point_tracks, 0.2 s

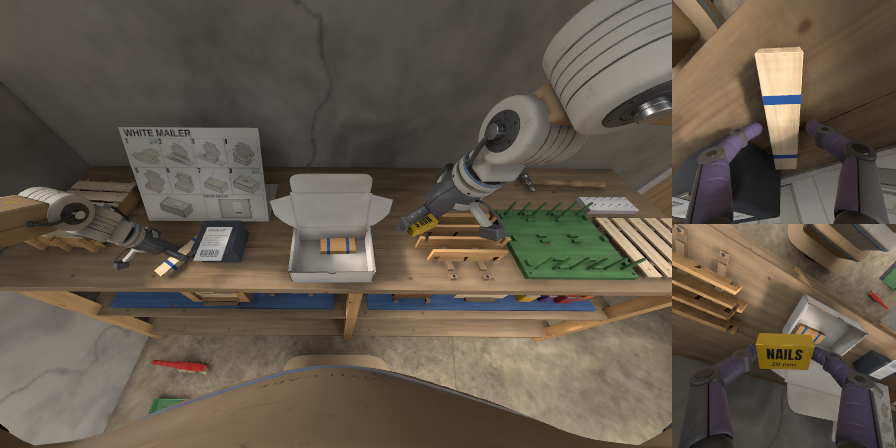R 168 -6 446, -13 37 92, -90 34 -26, 56, tips 0 -36 146, 0 36 146. L -475 89 689, 16 39 91, -85 -41 33, 51, tips 0 34 146, 0 -34 147. Base. Head 0 52. Camera 620, 0 -61 -79
0: (457.4, 189.0, 0.336)
1: (434.3, 213.7, 0.456)
2: (403.7, 226.4, 0.436)
3: (0.000, -0.036, 0.146)
4: (0.000, 0.036, 0.146)
10: (144.5, 239.4, 0.581)
11: (173.6, 246.8, 0.701)
12: (188.1, 257.4, 0.678)
13: (0.000, 0.034, 0.146)
14: (0.000, -0.034, 0.147)
base: (0.000, 0.000, 0.000)
head: (-0.001, 0.909)

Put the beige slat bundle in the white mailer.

0: (457.5, 189.0, 0.335)
1: (431.5, 214.9, 0.454)
2: (406.9, 225.1, 0.438)
3: (0.000, -0.030, 0.145)
4: (0.000, 0.028, 0.145)
10: (145.9, 239.8, 0.584)
11: (174.6, 247.0, 0.704)
12: (189.1, 257.6, 0.681)
